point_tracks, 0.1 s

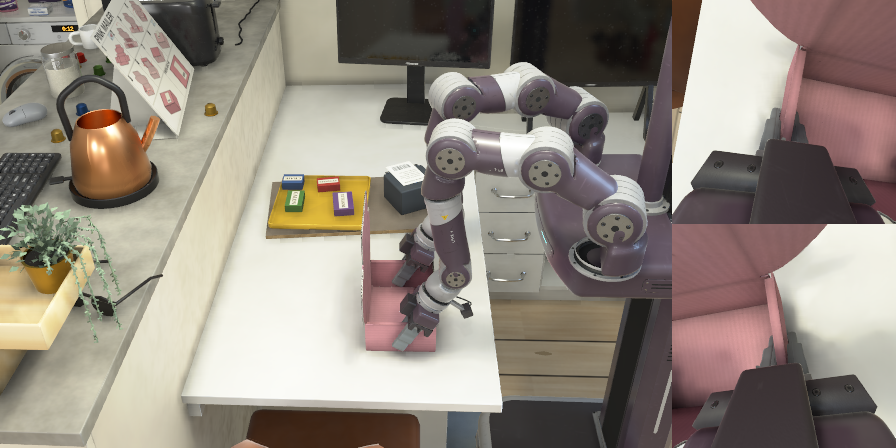R 151 129 1830, -46 71 53, 7 -57 82, 13. L 138 251 1647, -45 72 53, 7 -56 82, 13. Base. Camera 1164, -5 -83 -56
0: (424.1, 241.7, 1.766)
1: (398.2, 281.2, 1.816)
2: (398.2, 272.4, 1.843)
10: (427.8, 302.4, 1.583)
11: (399.2, 334.0, 1.660)
12: (399.2, 344.7, 1.633)
base: (0.000, 0.000, 0.000)

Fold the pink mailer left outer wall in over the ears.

0: (424.4, 239.9, 1.764)
1: (398.4, 278.9, 1.816)
2: (398.3, 271.4, 1.839)
10: (427.5, 300.0, 1.582)
11: (398.6, 332.9, 1.656)
12: (398.8, 341.9, 1.632)
